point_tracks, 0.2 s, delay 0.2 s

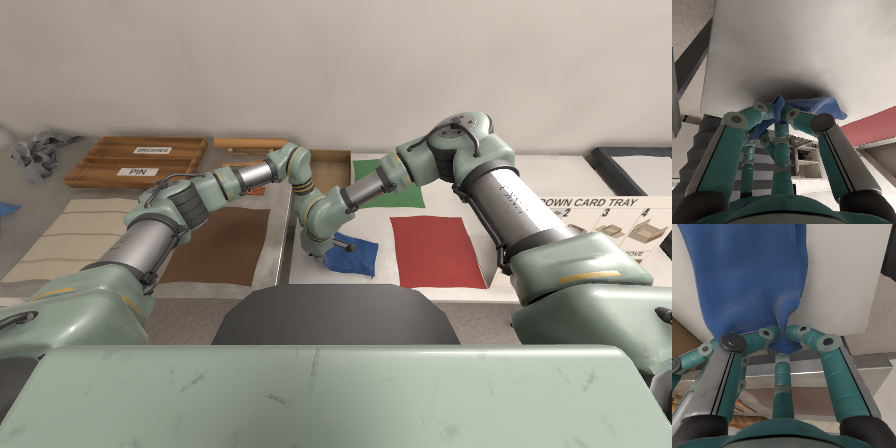R -63 81 684, -14 42 90, -73 56 -38, 4, tips 0 -13 147, 10 4 147, -5 1 148. L -52 18 723, 24 76 60, 46 -63 62, 4, tips 0 3 146, 10 -10 147, -10 -10 147. Base. Head 0 57. Camera 1493, 0 -54 -84
0: (317.2, 234.8, 0.577)
1: (317.3, 247.1, 0.689)
2: (311.3, 251.8, 0.680)
3: (0.000, -0.013, 0.147)
4: (0.010, 0.004, 0.147)
5: (-0.005, 0.001, 0.148)
10: (307.1, 197.7, 0.651)
11: (320.7, 226.2, 0.731)
12: (316.9, 231.1, 0.716)
13: (0.000, 0.003, 0.146)
14: (0.010, -0.010, 0.147)
15: (-0.010, -0.010, 0.147)
base: (0.000, 0.000, 0.000)
head: (-0.001, 0.994)

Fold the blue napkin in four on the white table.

0: (319.5, 235.4, 0.566)
1: (318.3, 247.2, 0.679)
2: (312.2, 252.2, 0.669)
3: (0.000, 0.002, 0.140)
4: (-0.009, -0.005, 0.135)
5: (0.015, -0.009, 0.134)
10: (306.0, 196.1, 0.643)
11: (321.5, 224.1, 0.723)
12: (318.3, 228.3, 0.711)
13: (0.000, -0.010, 0.139)
14: (-0.007, 0.005, 0.136)
15: (0.004, 0.003, 0.137)
